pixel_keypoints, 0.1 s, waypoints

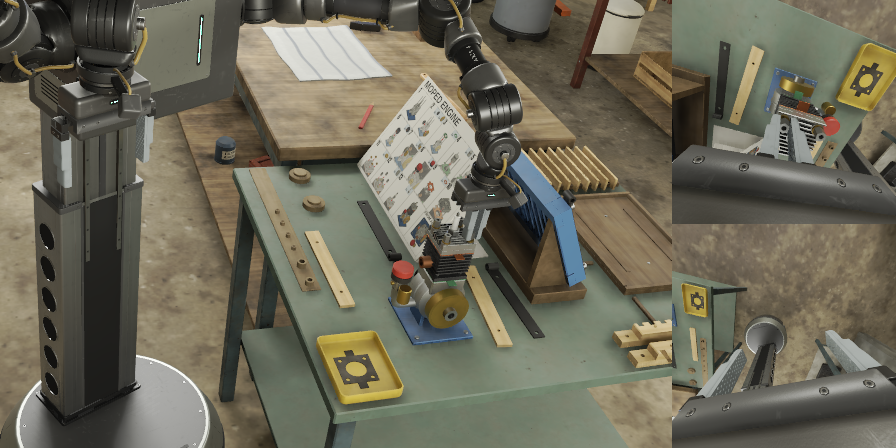R -310 -80 1258, -15 81 57, -71 32 -63, 110. L 271 17 1872, -15 81 57, -91 11 -39, 12. Base. Camera 2086, 15 -81 -57

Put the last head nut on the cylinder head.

R270290500 L648437501629510505639514496 B500500500
